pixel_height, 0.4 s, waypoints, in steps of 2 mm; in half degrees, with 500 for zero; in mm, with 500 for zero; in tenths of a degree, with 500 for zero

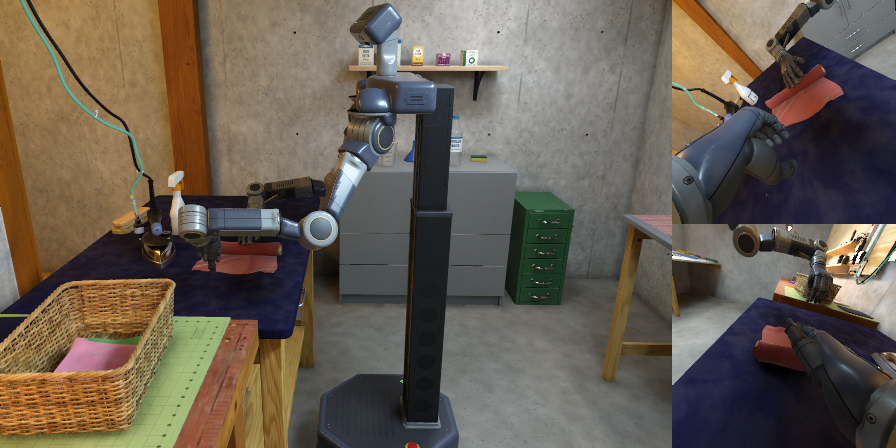R -235 635 1658, 33 85 -40, -24 -34 -91, 29, tips 56 104 75, 27 142 99, 4 153 102, -18 145 97, -40 123 85. L -335 560 1333, -2 97 24, 7 24 -97, 34, tips 15 -22 124, 21 -72 125, 4 -71 125, -12 -72 122, -27 -74 109. Base. Camera 1511, 0 32 95, 100 0 0

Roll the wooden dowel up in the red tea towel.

R266247435502500500501i500502497m500500500r500500500l500500500 L225255490497495499512t500506500i500493500m500493500r500493500l500494500 B500500500
